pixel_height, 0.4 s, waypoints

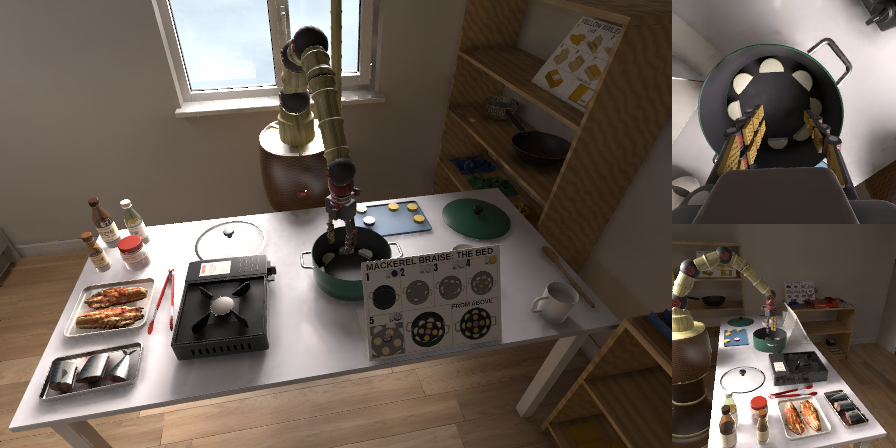R 10 862 957, -1 100 -2, -81 0 58, 64. Base. Camera 1022, 0 63 77, 100 1 0

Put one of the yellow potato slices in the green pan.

R349215160501502500500 B500500500
